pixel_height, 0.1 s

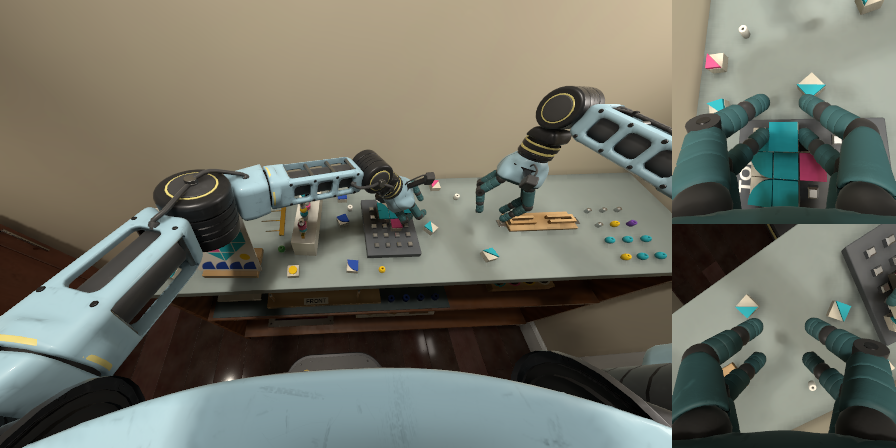R 368 433 333, -12 97 -22, -88 0 48, 36, tips 19 -26 131, 19 26 131, -19 26 131, -19 -26 131. L 210 492 384, 64 75 18, 4 21 -98, 25, tips 19 21 131, 19 -20 131, -19 -21 131, -19 21 131. Base. Head -3 56. Camera 572, 0 83 55, 100 0 0

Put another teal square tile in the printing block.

R492207139500500500501t500500500i500500500m500499500r500500500 L412208068501501500501t500500500i500500500m500505499r500495499 B500500500
